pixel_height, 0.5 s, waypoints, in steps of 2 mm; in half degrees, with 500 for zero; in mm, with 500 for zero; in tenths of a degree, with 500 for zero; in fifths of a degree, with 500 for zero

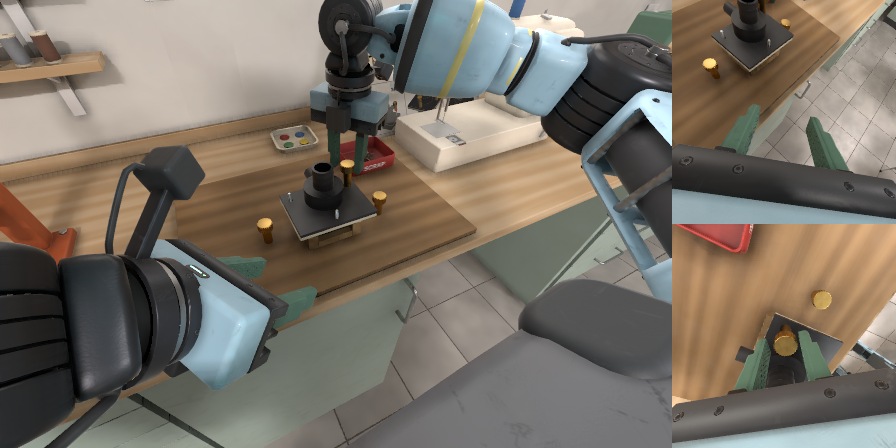R 19 282 441, 0 100 0, 88 0 -47, 36. L -58 246 165, 39 68 62, 84 1 -54, 56. Base. Head -29 45. Camera 1308, 0 70 71, 100 0 0

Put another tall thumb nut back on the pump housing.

R375150526499459500503 L277282531 B500500500
